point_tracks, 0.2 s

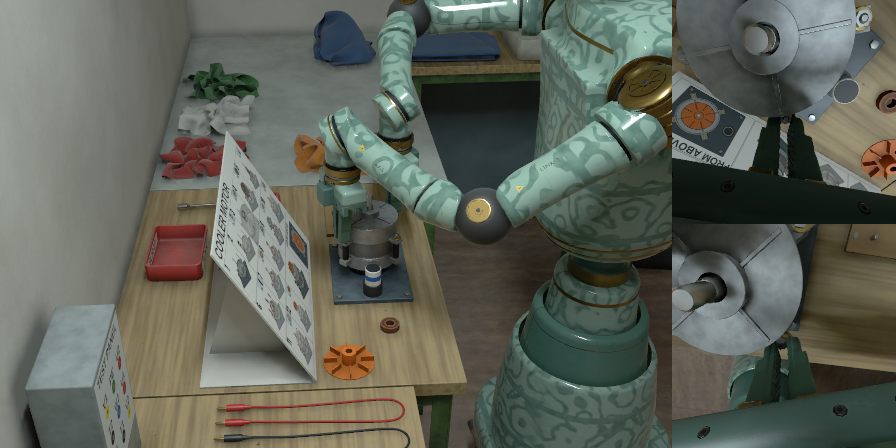R 114 -40 1622, 1 85 53, -41 -48 78, 9. L 11 18 1532, -1 84 54, 41 49 -77, 9. Base. Camera 946, -1 -85 -53
0: (394.1, 148.5, 1.559)
1: (396.1, 206.2, 1.611)
2: (389.3, 199.5, 1.634)
10: (341.6, 176.7, 1.468)
11: (344.3, 236.7, 1.521)
12: (337.8, 228.9, 1.543)
base: (0.000, 0.000, 0.000)

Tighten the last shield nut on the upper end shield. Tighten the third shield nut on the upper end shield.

0: (394.1, 148.8, 1.559)
1: (395.1, 206.5, 1.611)
2: (390.2, 200.2, 1.632)
10: (341.6, 176.4, 1.468)
11: (343.4, 236.1, 1.522)
12: (338.9, 228.8, 1.543)
